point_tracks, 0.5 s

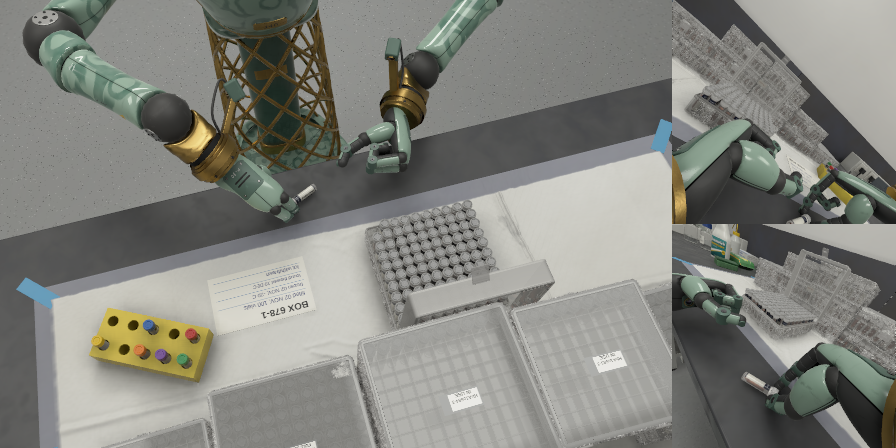R -64 -27 788, 35 23 91, 63 66 -41, 2, tips 13 27 104, 13 48 106, 5 37 56. L 18 -71 756, -86 46 -20, -50 -77 39, 0, tips 13 -26 103, 19 -38 45, 5 -36 42. Camera 705, -2 -44 -90
0: (244.5, 176.3, 0.679)
1: (283.2, 197.7, 0.792)
2: (293.0, 208.4, 0.783)
3: (0.013, 0.027, 0.104)
4: (0.013, 0.048, 0.106)
5: (0.005, 0.037, 0.056)
10: (425.4, 129.3, 0.780)
11: (344.8, 163.3, 0.760)
12: (352.7, 174.5, 0.752)
13: (0.013, -0.026, 0.103)
14: (0.019, -0.038, 0.045)
15: (0.005, -0.036, 0.042)

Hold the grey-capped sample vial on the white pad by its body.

0: (245.9, 174.3, 0.674)
1: (284.9, 196.9, 0.787)
2: (293.8, 206.5, 0.779)
3: (0.013, 0.033, 0.103)
4: (0.014, 0.042, 0.104)
10: (426.0, 129.9, 0.780)
11: (345.3, 163.7, 0.760)
12: (353.4, 175.2, 0.752)
13: (0.013, -0.025, 0.102)
14: (0.019, -0.038, 0.044)
15: (0.005, -0.037, 0.041)
